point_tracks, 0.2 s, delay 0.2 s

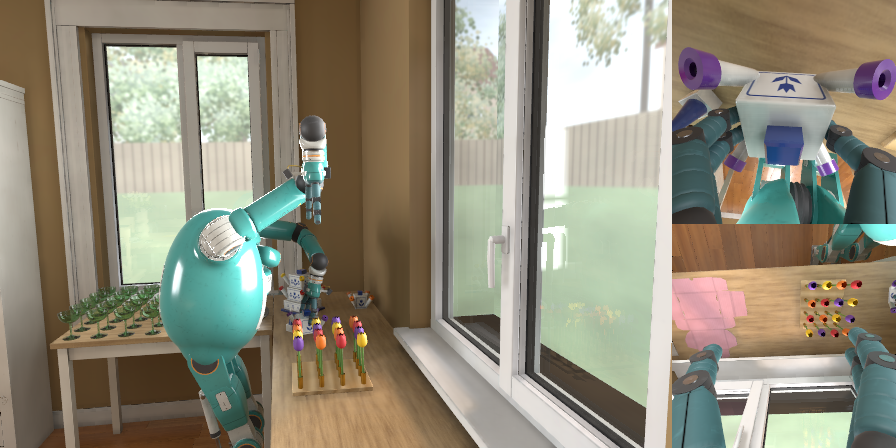R -58 -22 1199, 2 99 10, -14 -10 99, 126, tips 0 -75 146, 12 74 147, -12 74 147. L -116 381 1788, -21 98 4, 34 11 -93, 72, tips 0 45 146, 12 -44 147, -12 -44 146. Base. Camera 656, -2 -99 -10
0: (312.8, 171.0, 1.187)
1: (316.6, 217.3, 1.127)
2: (311.7, 213.1, 1.271)
3: (0.000, -0.075, 0.146)
4: (0.012, 0.074, 0.147)
5: (-0.012, 0.074, 0.147)
10: (312.5, 287.7, 1.783)
11: (309.7, 319.8, 1.745)
12: (303.4, 312.9, 1.831)
13: (0.000, 0.045, 0.146)
14: (0.012, -0.044, 0.147)
15: (-0.012, -0.044, 0.146)
base: (0.000, 0.000, 0.000)

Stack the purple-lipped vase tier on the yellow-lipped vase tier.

0: (312.7, 170.9, 1.188)
1: (316.5, 217.2, 1.128)
2: (311.7, 213.1, 1.272)
10: (316.0, 265.2, 1.860)
11: (318.5, 295.1, 1.834)
12: (306.6, 291.2, 1.889)
13: (0.000, 0.018, 0.141)
14: (0.012, -0.020, 0.144)
15: (-0.012, -0.021, 0.144)
